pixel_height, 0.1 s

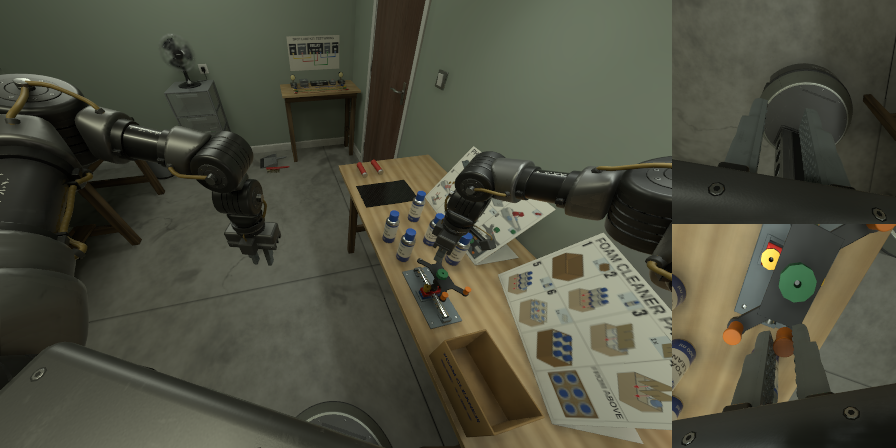R 312 551 409, 0 100 0, -65 0 -76, 15. L -190 488 349, 0 100 -1, 100 0 -9, 27. Base. Camera 732, 0 71 70, 100 0 0

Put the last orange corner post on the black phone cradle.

R428250178501481500485 L262258244 B500500500
